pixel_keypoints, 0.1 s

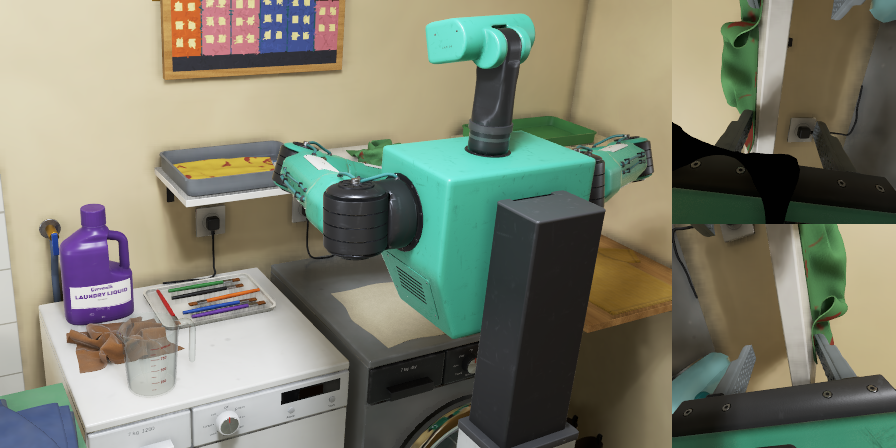R 236 -131 2215, -57 -10 81, -8 -98 -18, 70. L 131 -109 2148, -35 -13 93, 3 99 15, 72. Base. Camera 991, 5 -93 -38

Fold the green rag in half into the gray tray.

R614434501585453500583408501 L568445497549463497548416498 B500500500
